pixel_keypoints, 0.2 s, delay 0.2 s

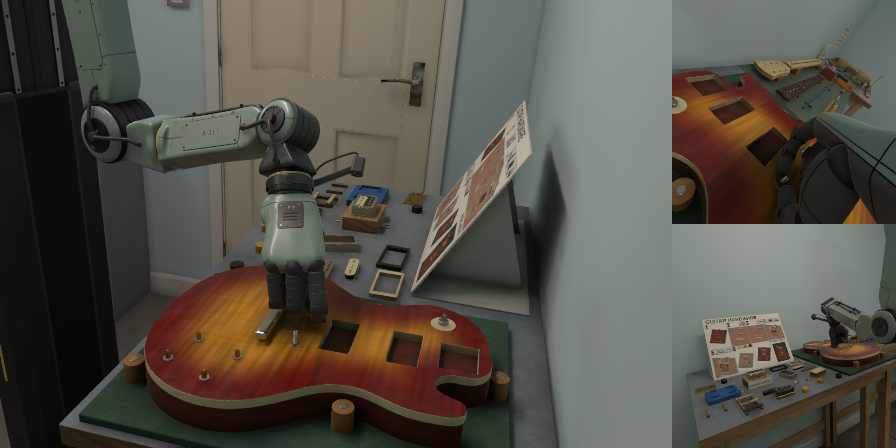R -36 123 826, 4 92 39, 1 39 -92, 3, tips 16 40 130, 30 70 131, 8 54 86, -14 50 77. Base. Camera 498, 5 -92 -39

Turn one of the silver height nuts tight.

R467514501473628498472638503t508501498i494499499m500500500r500500499 B500500500
